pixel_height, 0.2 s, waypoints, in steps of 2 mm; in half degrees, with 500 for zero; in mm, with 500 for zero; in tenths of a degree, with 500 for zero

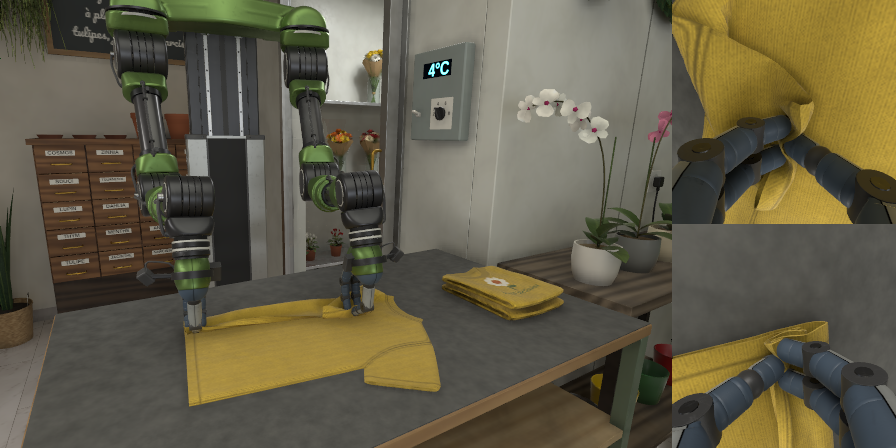R -255 339 682, -14 93 34, -31 -37 88, 0, tips 0 -9 145, 12 4 147, -12 2 147. L 40 335 751, -14 93 34, 39 37 -84, 0, tips 0 8 145, 12 -4 147, -12 -5 147. Base. Camera 1166, 0 22 98, 100 -1 0

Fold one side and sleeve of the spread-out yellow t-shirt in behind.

R195321413499500500501t500517492i500486493m500487494 L357309415499499500500t500484492i500513494m500513493 B500499500
